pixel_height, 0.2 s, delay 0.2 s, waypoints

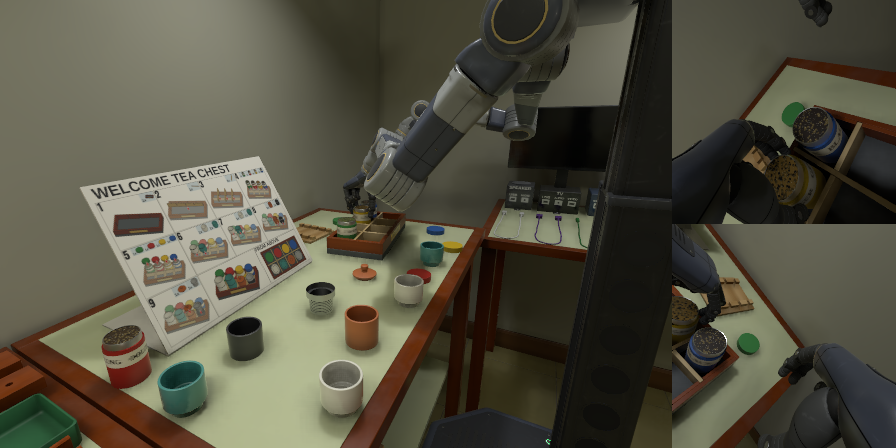R 164 214 1217, 0 100 0, -99 0 13, 67, tips 15 6 124, 24 88 125, 6 88 125, -10 40 66, -21 39 59. L 71 291 1046, 0 100 -1, 61 0 -79, 54, tips 16 -12 125, 24 -81 125, 6 -81 125, -10 -43 56, -22 -42 51. Base. Camera 368, -1 30 95, 100 3 0

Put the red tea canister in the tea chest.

R384175153499500500499t500500500i500500500m500500500r500500500l500500500 L360201108501500500506t499504500i500495500m500495500r500502507l501502506 B500500500
